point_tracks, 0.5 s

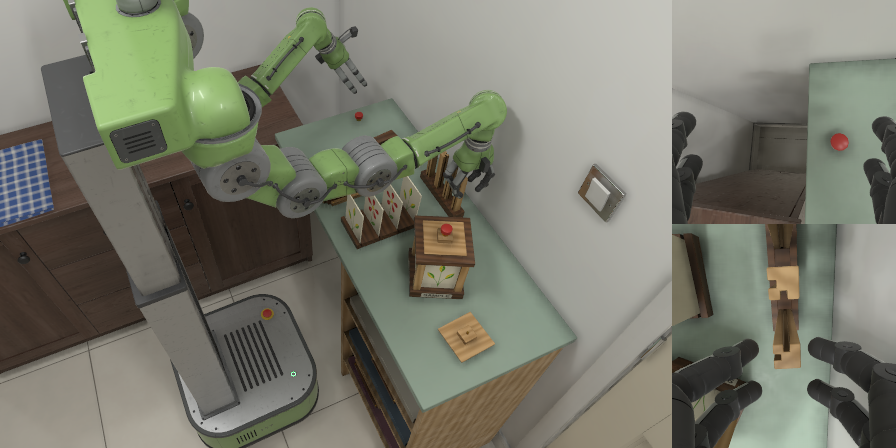R 331 -98 1385, 1 60 80, 92 -31 22, 36, tips 18 -26 147, 18 26 146, -18 26 147, -18 -26 146. L 36 -471 1635, 40 17 90, 43 84 -34, 126, tips 18 74 147, 18 -74 147, -18 -74 147, -18 74 147. Base. Camera 1188, -1 -60 -80
0: (474.0, 151.5, 1.289)
1: (455.1, 187.8, 1.379)
2: (474.2, 181.4, 1.391)
3: (0.018, -0.026, 0.147)
4: (0.018, 0.026, 0.146)
5: (-0.018, 0.026, 0.147)
6: (-0.018, -0.026, 0.146)
10: (330.7, 48.7, 1.526)
11: (357.5, 85.0, 1.610)
12: (336.4, 49.3, 1.660)
13: (0.018, 0.074, 0.147)
14: (0.018, -0.074, 0.147)
15: (-0.018, -0.074, 0.147)
16: (-0.018, 0.074, 0.147)
base: (0.000, 0.000, 0.000)

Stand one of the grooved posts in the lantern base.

0: (474.8, 151.6, 1.293)
1: (457.6, 187.6, 1.383)
2: (472.9, 182.3, 1.394)
3: (0.018, -0.020, 0.147)
4: (0.018, 0.021, 0.146)
5: (-0.018, 0.021, 0.147)
6: (-0.018, -0.021, 0.146)
10: (330.8, 48.8, 1.527)
11: (357.6, 85.1, 1.610)
12: (336.5, 49.4, 1.660)
